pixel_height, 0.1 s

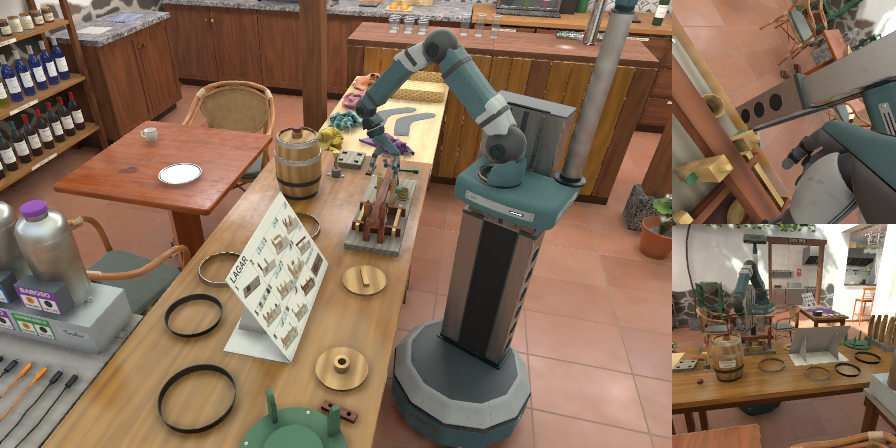R 174 859 1553, -21 94 -26, 96 16 -21, 44, tips 15 6 124, 15 88 125, 6 44 74. Base. Camera 1049, 0 57 82, 100 0 0

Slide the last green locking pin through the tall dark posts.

R380169198501489513482t500513500i500488500m500500500 B500500500
